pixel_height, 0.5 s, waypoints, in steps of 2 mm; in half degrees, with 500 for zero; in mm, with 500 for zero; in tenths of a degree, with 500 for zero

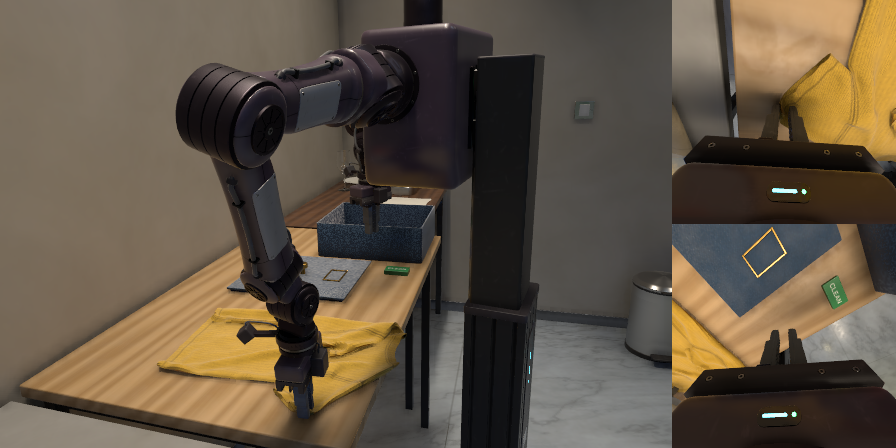R 79 381 1290, 0 100 0, 74 0 67, 12. L -74 538 756, 3 100 9, 26 -9 96, 13. Base. Camera 1333, -1 27 96, 100 4 0

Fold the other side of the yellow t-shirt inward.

R371227476 L305405396500500500487 B500500500
